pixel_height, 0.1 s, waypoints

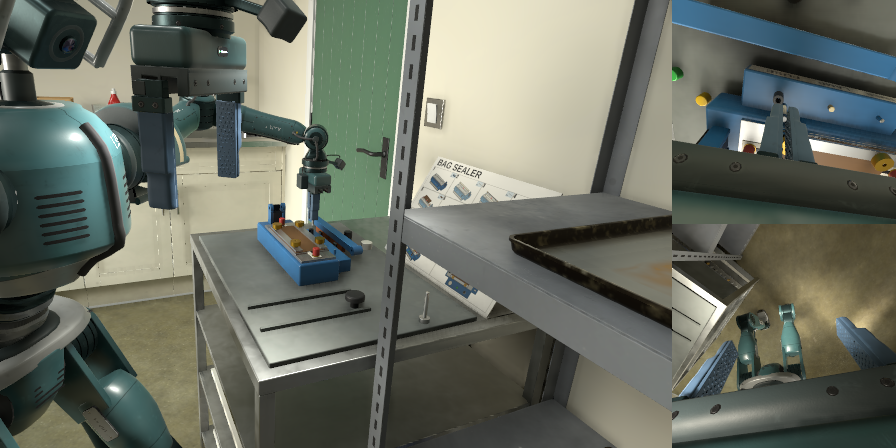R -116 98 409, 0 100 0, -21 0 -98, 110. L -41 374 1200, 0 100 0, 44 0 -90, 5. Base. Camera 481, 2 31 95, 100 -5 0

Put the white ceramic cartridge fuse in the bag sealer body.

R199175384 L311215103500500500499 B500500500
